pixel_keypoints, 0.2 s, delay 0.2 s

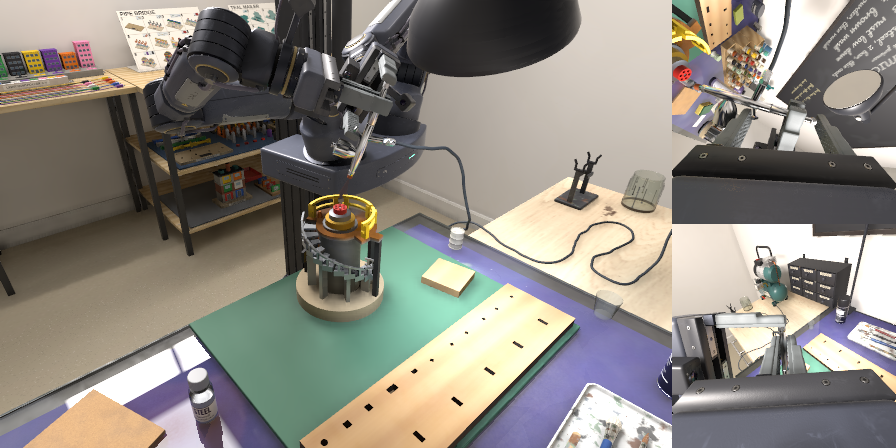R 63 -167 604, 93 25 26, 6 59 -80, 9. L 47 -166 614, -3 60 -80, 51 -68 -53, 84. Base. Camera 488, 0 -86 -51

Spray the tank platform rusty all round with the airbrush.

R474275502554315496556322508 L540283503564280505525365501 B500500500
